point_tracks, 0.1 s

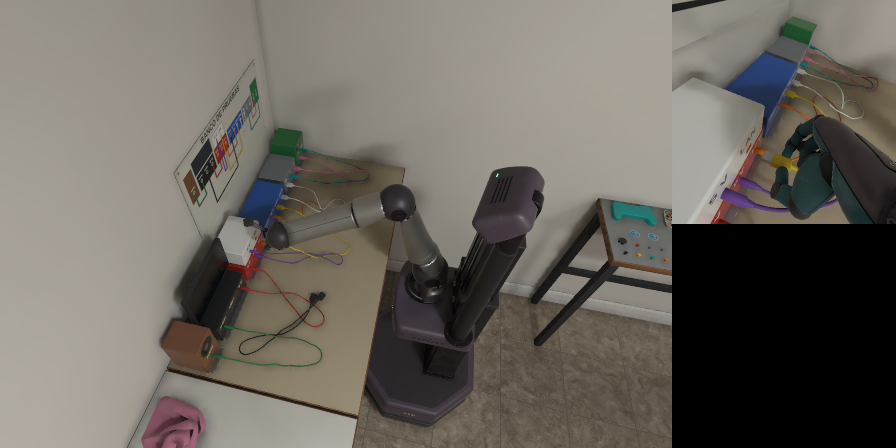R -229 64 1394, -38 56 73, 22 -71 66, 4, tips 18 33 106, 19 58 109, 7 45 62, -10 42 56, -22 42 51. Base. Camera 1220, 0 -63 -78
0: (278.3, 222.0, 1.306)
1: (267.5, 244.1, 1.386)
2: (269.8, 239.0, 1.402)
3: (0.018, 0.033, 0.106)
4: (0.019, 0.058, 0.109)
5: (0.007, 0.045, 0.062)
6: (-0.010, 0.042, 0.056)
7: (-0.022, 0.042, 0.051)
base: (0.000, 0.000, 0.000)

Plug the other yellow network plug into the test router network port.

0: (276.5, 222.0, 1.306)
1: (266.6, 243.5, 1.389)
2: (268.6, 239.1, 1.402)
3: (0.018, 0.041, 0.103)
4: (0.020, 0.050, 0.104)
5: (0.007, 0.045, 0.063)
7: (-0.021, 0.041, 0.052)
